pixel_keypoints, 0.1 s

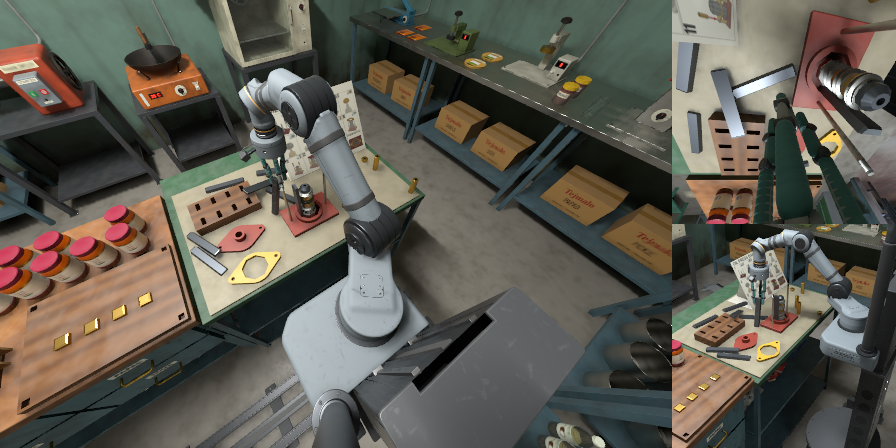R -210 -159 831, -2 57 82, 99 9 -4, 39. Base. Camera 745, 0 -55 -83

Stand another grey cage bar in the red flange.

R434396491434436491447437492 B500500500
